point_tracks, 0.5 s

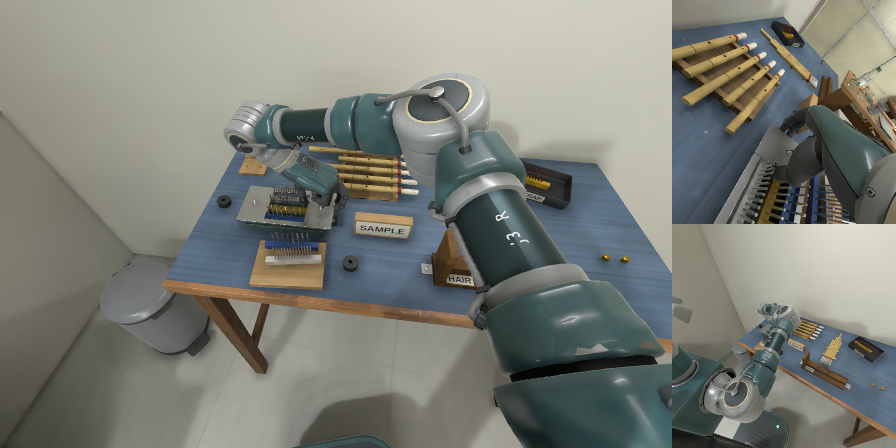R -31 -47 656, 4 64 76, 100 1 -7, 53, tips 15 12 125, 23 81 125, 6 79 125, -10 43 56, -22 42 51. Base. Head -8 50. Camera 517, 0 -64 -77
0: (315.9, 157.6, 0.564)
1: (304.5, 201.5, 0.658)
2: (337.4, 201.7, 0.654)
3: (0.015, 0.012, 0.125)
4: (0.023, 0.081, 0.125)
5: (0.006, 0.079, 0.125)
6: (-0.010, 0.043, 0.056)
7: (-0.022, 0.042, 0.051)
base: (0.000, 0.000, 0.000)
head: (-0.141, 0.874)

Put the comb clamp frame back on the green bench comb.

0: (315.8, 157.4, 0.564)
1: (301.1, 201.3, 0.659)
2: (340.5, 201.6, 0.653)
3: (0.015, 0.002, 0.124)
4: (0.024, 0.090, 0.125)
5: (0.006, 0.089, 0.125)
6: (-0.010, 0.042, 0.060)
7: (-0.021, 0.040, 0.053)
